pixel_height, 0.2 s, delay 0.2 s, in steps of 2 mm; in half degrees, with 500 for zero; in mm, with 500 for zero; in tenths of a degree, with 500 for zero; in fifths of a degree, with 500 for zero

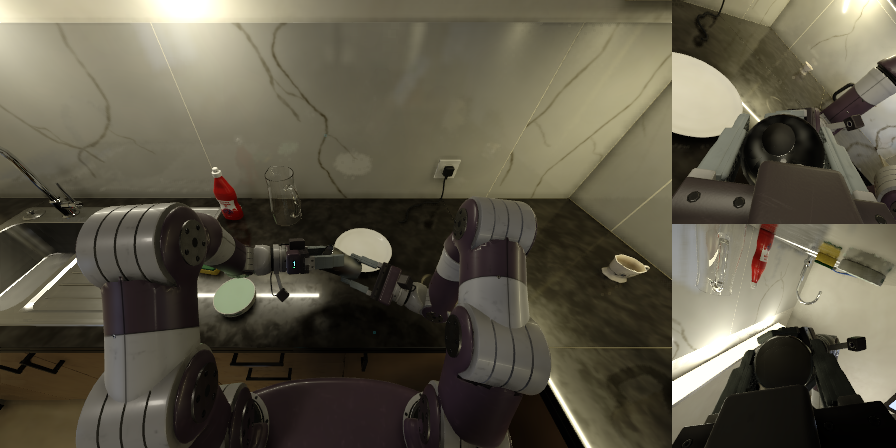R 39 494 354, -90 -8 42, -40 52 -76, 56. L -4 453 365, 96 18 22, 29 -53 -79, 71. Base. Head 0 43. Camera 1466, 0 68 73, 100 0 0

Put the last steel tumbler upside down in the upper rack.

R350268486500500500490 L333254507500500500490 B465525443
